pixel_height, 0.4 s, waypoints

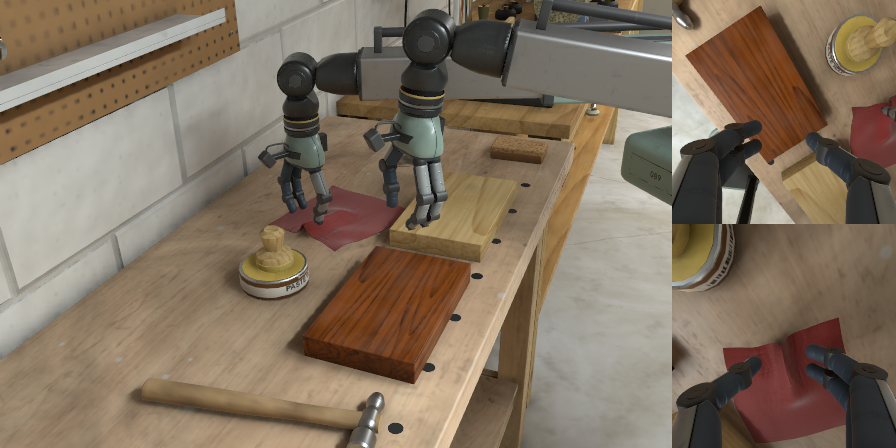R -80 568 1126, -1 100 1, -60 -2 80, 47, tips 0 -33 145, 12 32 146, -12 32 146. L 76 462 906, -13 99 2, -49 -8 87, 48, tips 0 33 146, 12 -32 147, -12 -32 147. Camera 615, -2 47 88, 100 5 0

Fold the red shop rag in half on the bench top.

R304209048501554500501t500499500i500500500m500500500 L405207154500500500501t500500500m500500500
